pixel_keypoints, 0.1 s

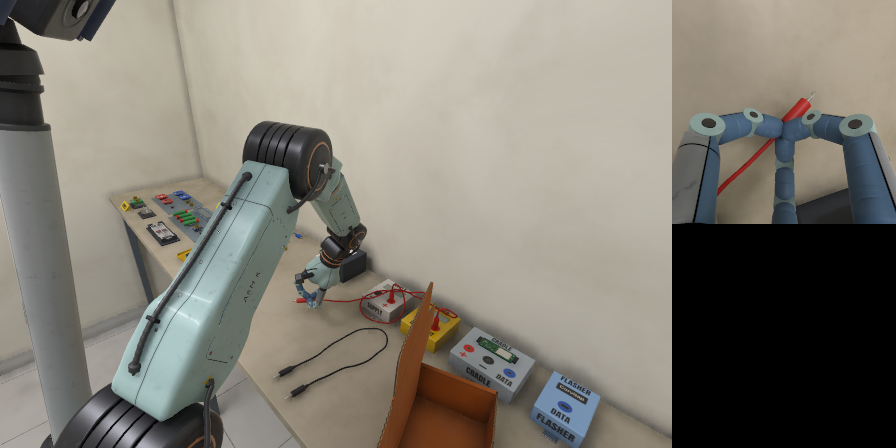R -77 211 906, -41 78 47, -23 -59 78, 1, tips 0 -10 133, 5 3 130, -8 6 133. Base. Camera 629, 1 -90 -43

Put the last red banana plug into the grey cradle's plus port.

R488565498472613502471608495t500504497i499499499m505496496 B500500500
